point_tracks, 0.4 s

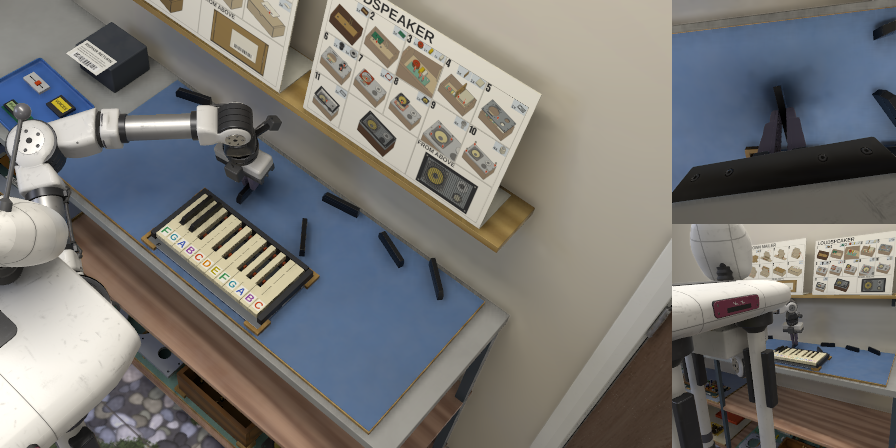R -178 -88 1810, 4 43 90, 84 47 -26, 9. Base. Camera 1480, 7 -58 -81
0: (241.6, 151.3, 1.702)
1: (243.7, 177.3, 1.814)
2: (255.1, 183.6, 1.807)
base: (0.000, 0.000, 0.000)

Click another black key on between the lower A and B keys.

0: (219.8, 159.8, 1.638)
1: (226.1, 187.4, 1.748)
2: (233.8, 192.5, 1.742)
